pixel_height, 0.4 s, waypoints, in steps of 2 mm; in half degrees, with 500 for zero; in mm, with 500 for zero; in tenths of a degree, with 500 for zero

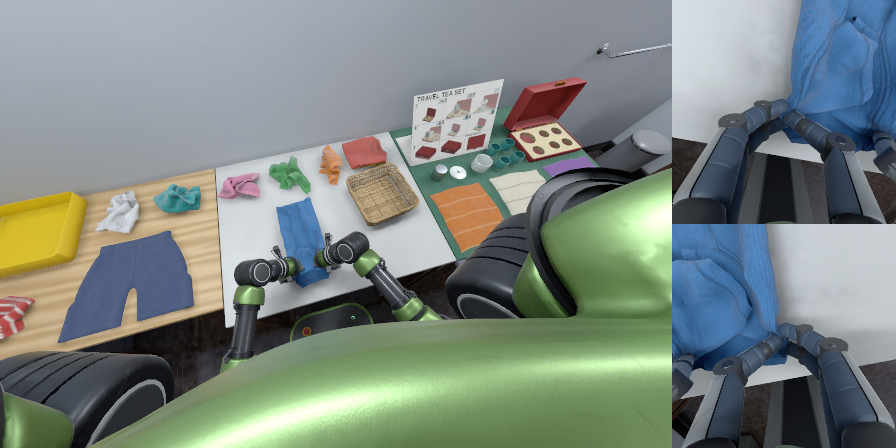R -29 823 231, -2 100 8, 99 2 11, 0, tips 0 -8 145, 12 4 147, -12 5 147. L -158 824 197, -2 100 8, 91 -2 42, 0, tips 0 8 145, 12 -4 147, -12 -5 147. Base. Camera 1658, 0 90 44, 100 0 0

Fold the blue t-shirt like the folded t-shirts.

R325257436505508502500t500528483i500476486m500478487 L288267436505492502500t500472483i500522487m500522488
